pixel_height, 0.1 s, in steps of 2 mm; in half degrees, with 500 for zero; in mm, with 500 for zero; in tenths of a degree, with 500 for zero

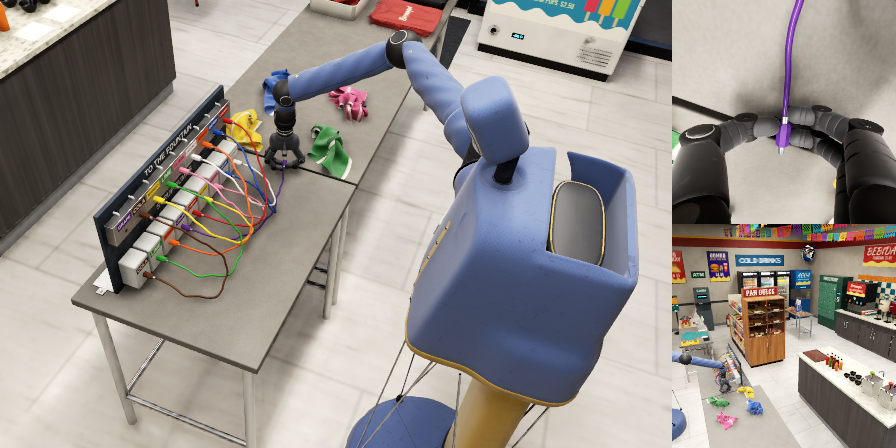R -78 1545 1833, 0 100 7, -100 0 1, 8, tips 0 -16 157, 15 12 159, -15 16 159. Base. Camera 1547, 5 71 71, 100 -8 0

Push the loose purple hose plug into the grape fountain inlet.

R283165004499500500492t500522485i500481489m500479488 B500500500
